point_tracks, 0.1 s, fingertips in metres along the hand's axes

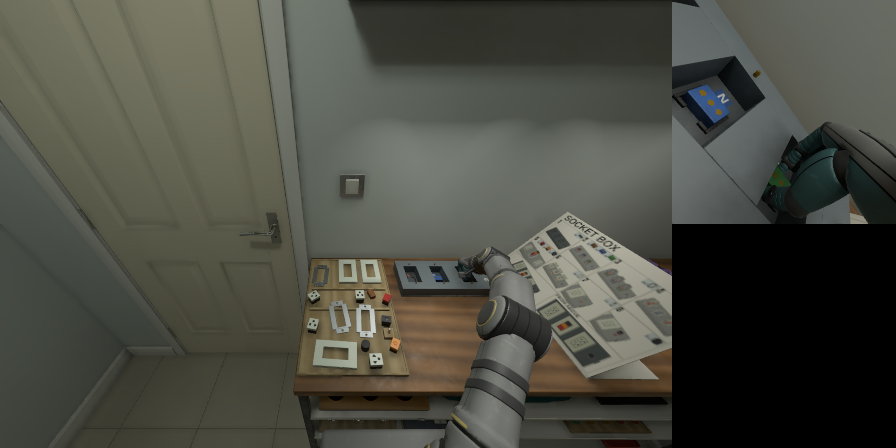R 482 202 853, 15 82 56, 2 -57 82, 7, tips 12 26 104, 13 53 105, 5 38 53. Base. Camera 677, 0 -82 -57
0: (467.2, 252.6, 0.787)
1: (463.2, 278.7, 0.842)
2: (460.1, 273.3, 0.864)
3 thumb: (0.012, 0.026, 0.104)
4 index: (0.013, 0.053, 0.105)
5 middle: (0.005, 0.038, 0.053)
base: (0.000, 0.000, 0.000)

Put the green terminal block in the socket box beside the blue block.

0: (468.0, 253.2, 0.786)
1: (463.6, 278.6, 0.845)
2: (461.2, 274.6, 0.861)
3 thumb: (0.014, 0.040, 0.100)
4 index: (0.015, 0.040, 0.101)
